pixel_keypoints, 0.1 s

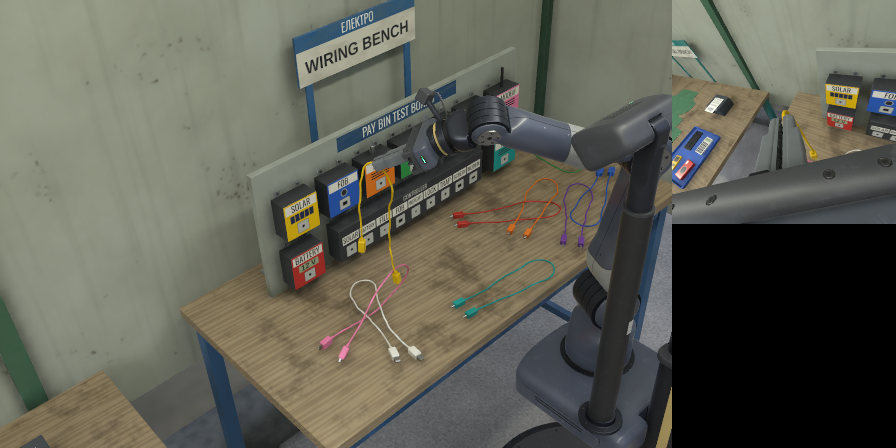R 84 -116 1428, -81 29 51, 27 -59 76, 2. Base. Camera 1242, -8 -81 -58

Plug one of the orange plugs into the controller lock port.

R602393484545432484546424481 B500500500
